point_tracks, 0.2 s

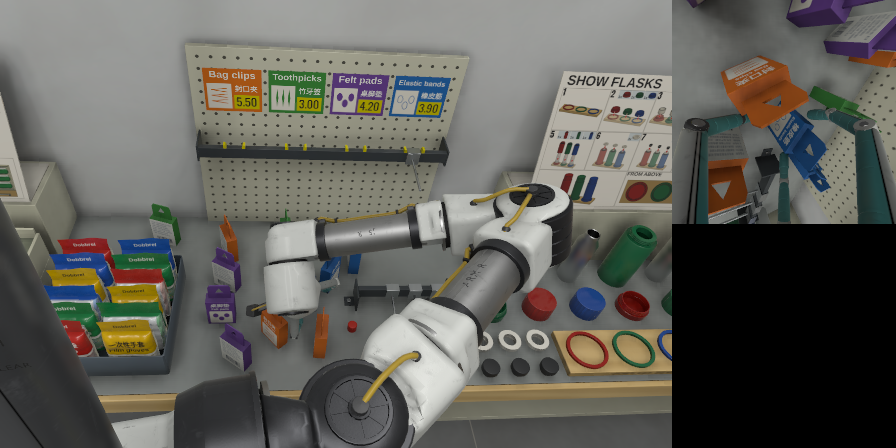R -68 153 1059, 0 18 98, 15 -97 18, 81, tips 0 -47 199, 41 23 200, -40 23 199. Base. Camera 925, 9 -69 -72
0: (298.2, 294.0, 0.941)
1: (298.4, 321.0, 1.050)
2: (306.4, 272.5, 1.068)
3: (0.000, -0.047, 0.199)
4: (0.041, 0.023, 0.200)
5: (-0.040, 0.023, 0.199)
base: (0.000, 0.000, 0.000)

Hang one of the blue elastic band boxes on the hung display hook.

0: (298.2, 293.9, 0.941)
1: (298.7, 318.9, 1.050)
2: (306.0, 274.4, 1.067)
4: (0.035, 0.020, 0.200)
5: (-0.034, 0.020, 0.199)
